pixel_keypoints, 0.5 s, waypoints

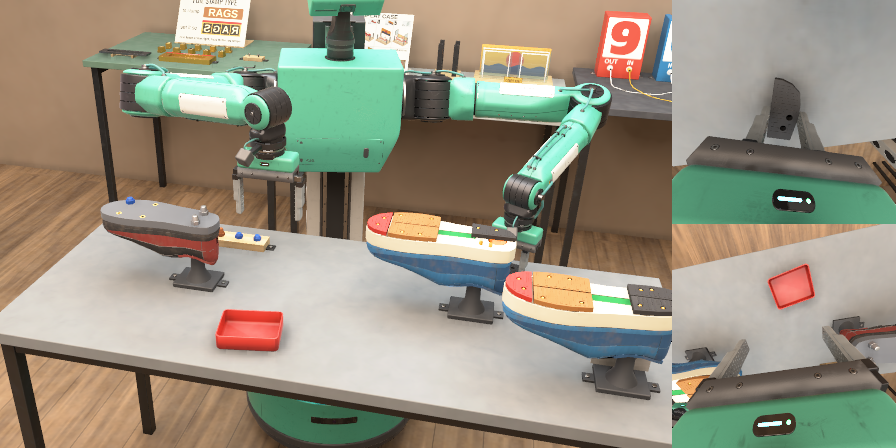R -132 -28 1429, -3 89 45, -98 -12 18, 110. L 426 110 1754, -2 89 46, -84 -27 47, 41. Base. Camera 907, 2 -89 -45

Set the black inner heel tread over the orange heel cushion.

R432393500465483500400472500 L683446466665514462689518473 B500500500
